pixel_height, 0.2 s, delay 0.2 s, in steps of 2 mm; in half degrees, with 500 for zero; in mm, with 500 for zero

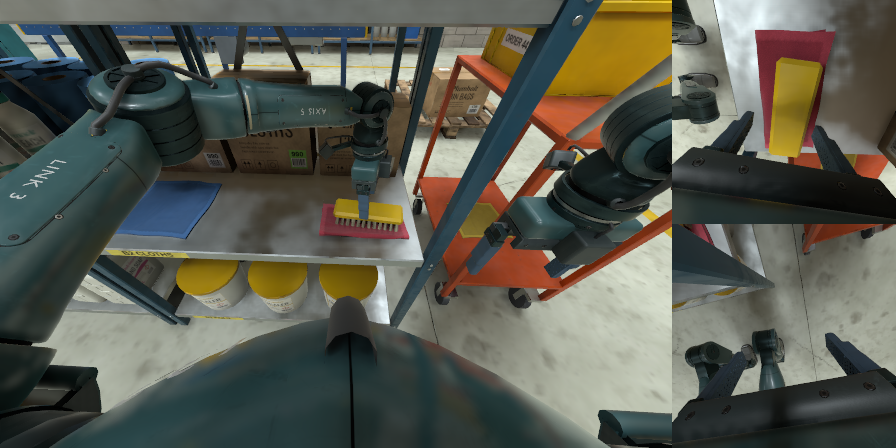R 270 295 178, 0 100 0, 100 0 -5, 110. L 74 355 392, 8 100 -3, 27 1 96, 82. Camera 1004, 0 74 67, 100 0 0

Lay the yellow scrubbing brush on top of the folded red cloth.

R514266354 L378221334491516478500
